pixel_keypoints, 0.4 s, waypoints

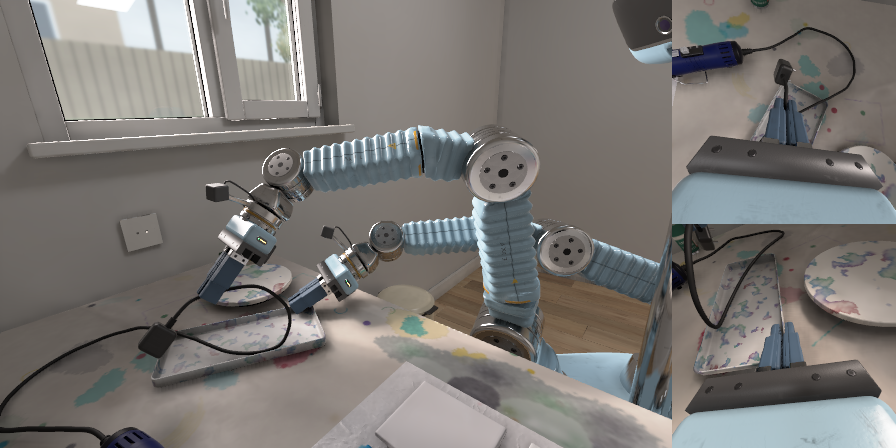R -79 160 637, -83 56 -8, -27 -26 93, 6. L -195 105 490, -52 83 -19, -58 -19 79, 5. Camera 348, -7 -96 -28

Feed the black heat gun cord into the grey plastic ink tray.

R509569501462625496459613505 L415533545373621545376629554
